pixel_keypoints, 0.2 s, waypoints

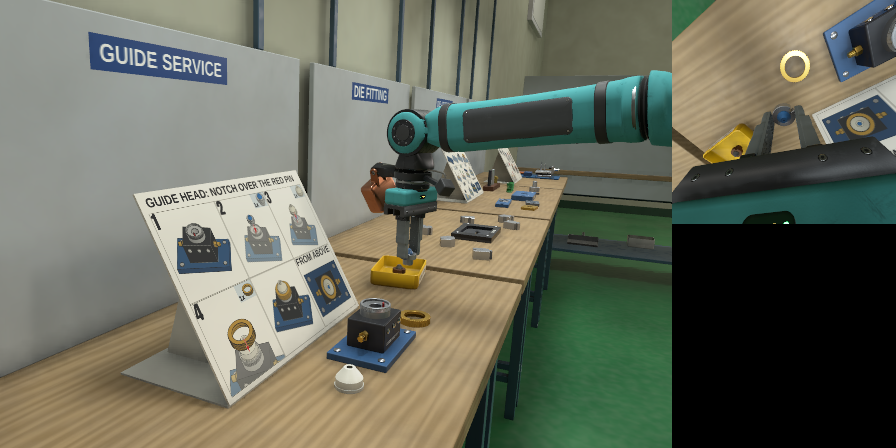R 140 50 1003, -3 98 20, -68 13 -73, 30. Camera 368, 3 -98 -20

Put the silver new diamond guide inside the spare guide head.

R582443462581535462573541463
